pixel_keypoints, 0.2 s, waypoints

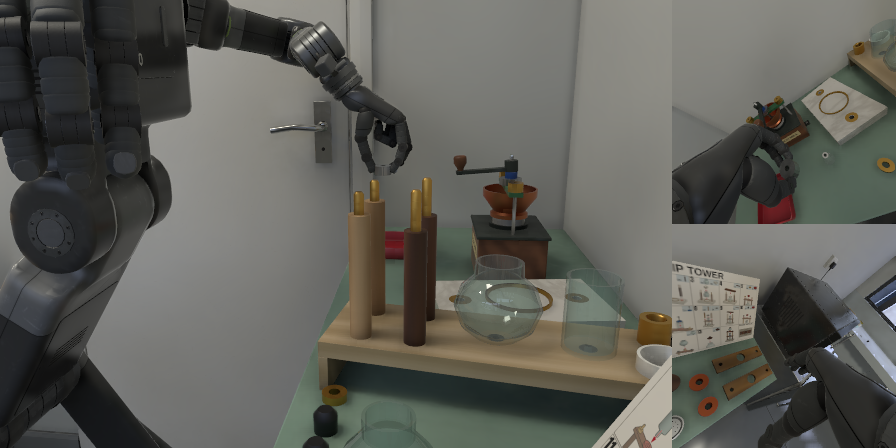R -111 -43 277, 2 96 27, 36 24 -90, 96, tips 15 -12 123, 21 106 124, 4 106 125, -13 107 122, -28 104 102. L 81 -102 991, 4 97 26, -100 2 6, 19, tips 14 -29 124, 24 -64 125, 6 -63 125, -11 -43 56, -22 -42 51. Base. Camera 377, -3 -96 -26

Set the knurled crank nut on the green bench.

R235071500270349500271385500 L531354512526458509539457514t502485496i498509497m500506498r500500500l501501500 B500500500
